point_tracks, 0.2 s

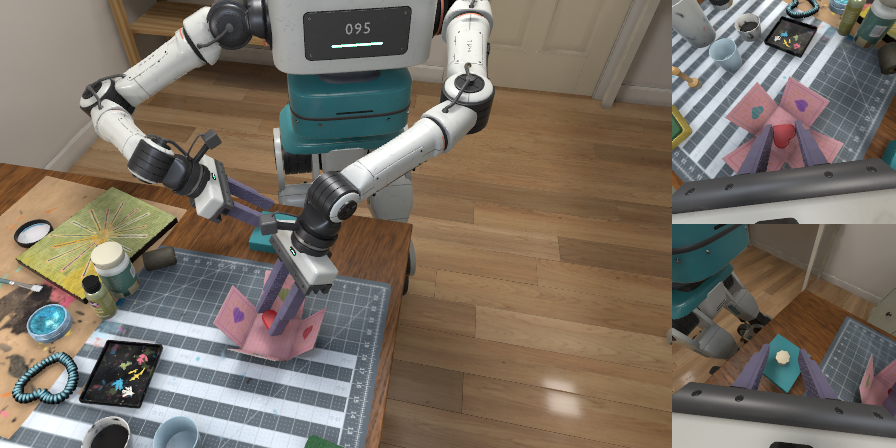R -134 -20 984, 68 33 66, 31 69 -66, 54. L -113 162 843, -43 78 46, -50 -62 60, 41. Base. Camera 767, -1 -69 -72
0: (219.4, 191.1, 0.905)
1: (265.0, 201.3, 1.008)
2: (272.9, 225.9, 0.959)
10: (296.6, 264.8, 0.788)
11: (262.4, 303.5, 0.862)
12: (277.3, 329.6, 0.825)
base: (0.000, 0.000, 0.000)

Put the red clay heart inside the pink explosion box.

0: (224.4, 197.2, 0.918)
1: (268.9, 206.8, 1.021)
2: (276.8, 231.4, 0.972)
10: (295.3, 272.4, 0.800)
11: (262.1, 311.1, 0.872)
12: (276.0, 335.2, 0.838)
